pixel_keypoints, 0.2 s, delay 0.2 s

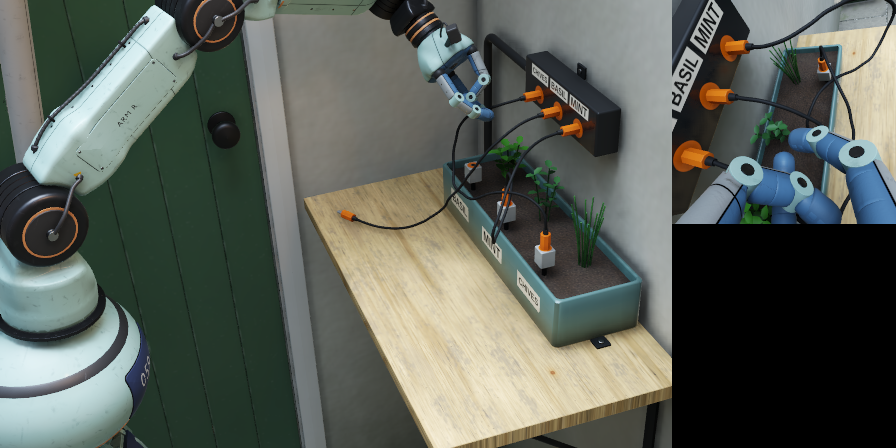R 242 -182 1556, 61 79 -11, -72 60 35, 20, tips 0 27 99, 11 6 146, -12 7 147. Camera 985, -8 -84 -54

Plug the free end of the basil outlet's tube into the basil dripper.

R596248504637341508618355521t500501501i500500499m500500500
